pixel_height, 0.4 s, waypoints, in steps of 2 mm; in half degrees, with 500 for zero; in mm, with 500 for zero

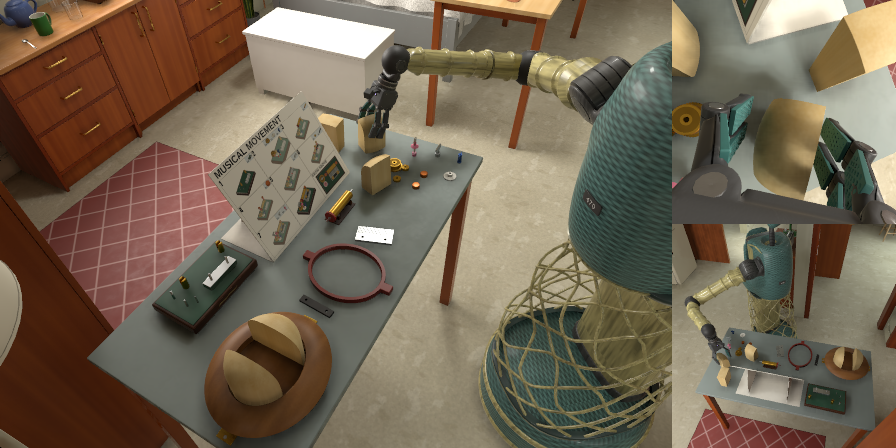R 43 954 1335, -37 92 -16, -41 0 91, 77. Camera 1838, -5 72 69, 100 7 0

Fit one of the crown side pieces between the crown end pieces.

R369127442500500500462
